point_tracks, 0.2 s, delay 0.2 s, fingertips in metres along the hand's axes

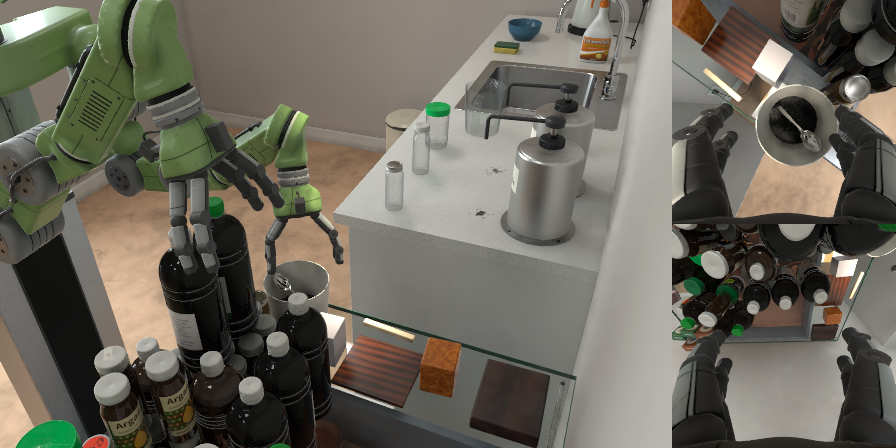R -127 6 730, 35 85 39, 44 -51 74, 126, tips 18 -74 147, 18 74 147, -18 74 147, -18 -74 147. L -61 70 1127, 12 97 22, -99 14 -10, 114, tips 18 65 147, 18 -65 147, -18 -65 147, -18 65 147. Camera 830, -4 -83 -55
0: (192.0, 141.2, 0.684)
1: (198.9, 260.5, 0.676)
2: (265.0, 199.7, 0.784)
3 thumb: (0.018, -0.074, 0.147)
4 index: (0.018, 0.074, 0.147)
5 middle: (-0.018, 0.074, 0.147)
6 ring: (-0.018, -0.074, 0.147)
10: (295.5, 198.5, 1.101)
11: (269.1, 264.1, 1.120)
12: (337.7, 253.9, 1.133)
13 thumb: (0.018, 0.065, 0.147)
14 index: (0.018, -0.065, 0.147)
15 middle: (-0.018, -0.065, 0.147)
16 ring: (-0.018, 0.065, 0.147)

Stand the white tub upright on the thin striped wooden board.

0: (191.9, 141.1, 0.684)
1: (198.8, 260.4, 0.676)
2: (264.9, 199.7, 0.784)
10: (287.0, 198.6, 1.109)
11: (254.9, 262.1, 1.132)
12: (329.6, 256.0, 1.137)
13 thumb: (0.018, 0.074, 0.147)
14 index: (0.018, -0.074, 0.147)
15 middle: (-0.018, -0.074, 0.147)
16 ring: (-0.018, 0.074, 0.147)
